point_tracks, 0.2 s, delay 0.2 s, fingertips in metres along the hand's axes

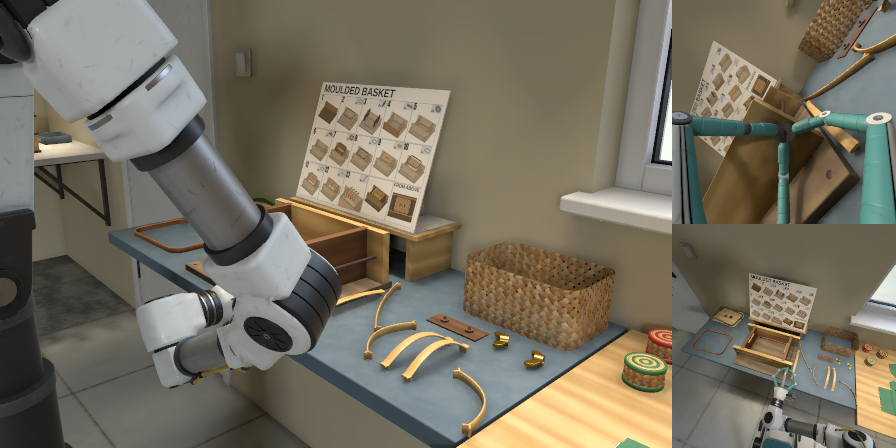R -50 102 1112, 76 -18 63, -1 96 28, 22, tips 0 -15 167, 16 10 168, -16 9 168. Base. Camera 483, 0 -96 -28
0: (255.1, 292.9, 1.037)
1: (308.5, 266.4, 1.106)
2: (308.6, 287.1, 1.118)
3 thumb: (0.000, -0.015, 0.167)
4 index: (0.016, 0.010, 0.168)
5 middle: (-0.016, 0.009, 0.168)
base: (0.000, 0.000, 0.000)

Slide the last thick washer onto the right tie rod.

0: (255.3, 293.0, 1.037)
1: (308.7, 265.8, 1.106)
2: (308.8, 287.8, 1.118)
3 thumb: (0.000, -0.017, 0.167)
4 index: (0.017, 0.010, 0.168)
5 middle: (-0.017, 0.010, 0.168)
